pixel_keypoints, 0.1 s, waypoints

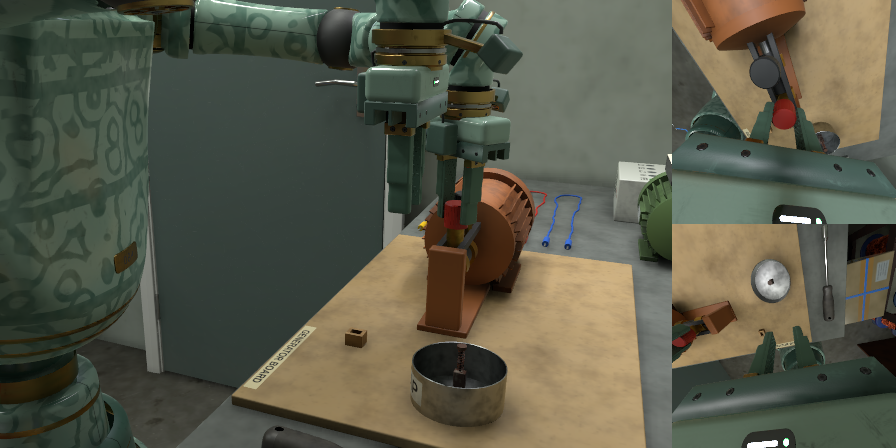R 66 -27 614, 0 95 30, -38 27 -88, 26. L 152 -16 814, -1 96 29, 58 25 -78, 29. Base. Camera 383, 1 -96 -29

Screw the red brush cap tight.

R574263500574448500561465500 L627333499620480510619474487 B500500500
